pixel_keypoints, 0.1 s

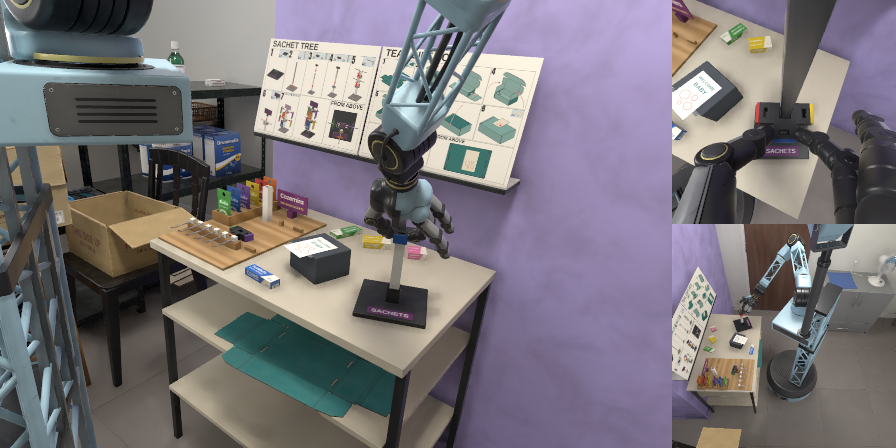R 135 18 935, 11 54 83, 97 14 -22, 23, tips 0 -23 175, 30 97 176, 0 23 177, -30 95 176. Base. Camera 552, 7 -93 -37

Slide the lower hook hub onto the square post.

R563465503556514501569516504t500521491i500500500m500467485r500500500 B500500500
